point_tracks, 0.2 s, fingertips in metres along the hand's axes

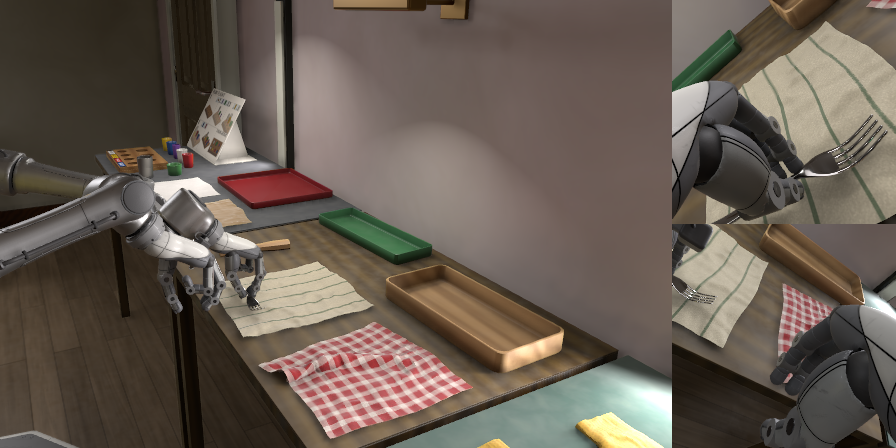R -254 138 1064, -1 94 34, 94 -11 33, 32, tips 15 27 135, 25 75 135, 6 74 135, -11 44 71. L -196 147 1334, 4 93 36, -87 21 -44, 4, tips 17 -40 134, 26 -60 135, 6 -60 135, -11 -45 62. Base. Camera 626, 1 -94 -34
0: (185.3, 237.5, 1.023)
1: (175.4, 303.5, 1.055)
2: (205.2, 299.1, 1.072)
3 thumb: (0.015, 0.027, 0.135)
4 index: (0.025, 0.075, 0.135)
5 middle: (0.006, 0.074, 0.135)
6 ring: (-0.011, 0.044, 0.071)
10: (241.0, 239.4, 1.290)
11: (241.0, 290.9, 1.329)
12: (251.1, 288.2, 1.339)
13 thumb: (0.017, -0.040, 0.134)
14 index: (0.026, -0.060, 0.135)
15 middle: (0.006, -0.060, 0.135)
16 ring: (-0.011, -0.045, 0.062)
base: (0.000, 0.000, 0.000)

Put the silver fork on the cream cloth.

0: (185.3, 237.3, 1.024)
1: (175.4, 303.3, 1.056)
2: (205.2, 298.9, 1.073)
3 thumb: (0.014, 0.027, 0.134)
4 index: (0.025, 0.075, 0.136)
5 middle: (0.006, 0.074, 0.136)
6 ring: (-0.011, 0.044, 0.072)
10: (241.0, 245.0, 1.296)
11: (242.1, 296.0, 1.335)
12: (250.6, 293.7, 1.343)
13 thumb: (0.015, -0.047, 0.132)
14 index: (0.025, -0.057, 0.134)
15 middle: (0.006, -0.057, 0.134)
16 ring: (-0.011, -0.046, 0.062)
